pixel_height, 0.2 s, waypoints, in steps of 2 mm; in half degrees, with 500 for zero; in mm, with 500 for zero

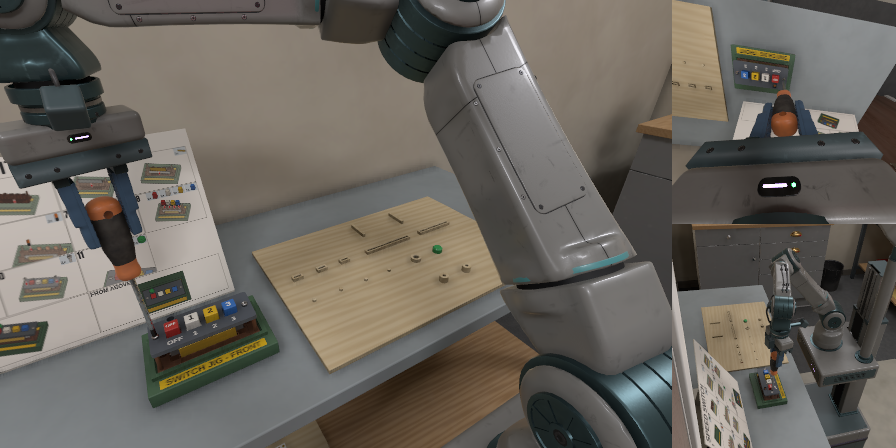R -253 188 337, -3 100 2, -74 0 -68, 31. Camera 1270, -2 49 87, 100 4 0

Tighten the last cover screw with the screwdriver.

R110232539500556499490
